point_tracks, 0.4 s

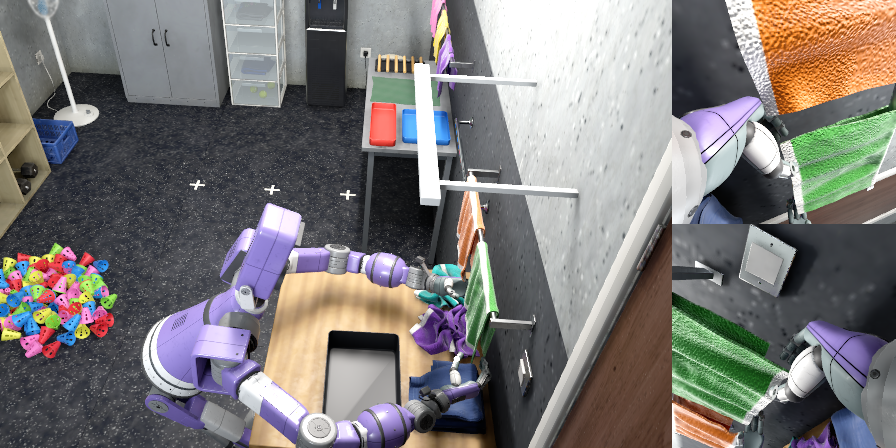R 378 378 1647, 31 -75 59, 95 22 -22, 46, tips 15 17 124, 21 77 125, 4 77 125, -13 78 121. L 403 219 1829, 13 29 -95, -99 8 -11, 46, tips 15 -17 124, 21 -77 125, 4 -78 125, -12 -78 122. Base. Camera 2391, 2 -75 -66
0: (462.8, 398.2, 1.576)
1: (458.8, 355.4, 1.655)
2: (482.4, 361.7, 1.640)
3: (0.015, 0.017, 0.124)
4: (0.021, 0.077, 0.125)
5: (0.004, 0.077, 0.125)
6: (-0.013, 0.078, 0.121)
10: (452.6, 278.8, 1.943)
11: (454.8, 294.7, 1.826)
12: (475.3, 292.7, 1.833)
13: (0.015, -0.017, 0.124)
14: (0.021, -0.077, 0.125)
15: (0.004, -0.078, 0.125)
16: (-0.012, -0.078, 0.122)
base: (0.000, 0.000, 0.000)

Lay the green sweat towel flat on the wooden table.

0: (463.0, 395.1, 1.583)
1: (458.9, 352.7, 1.662)
2: (482.5, 358.9, 1.647)
3: (0.015, 0.016, 0.125)
4: (0.021, 0.078, 0.125)
10: (453.7, 279.1, 1.933)
11: (456.0, 295.0, 1.815)
12: (476.5, 293.0, 1.823)
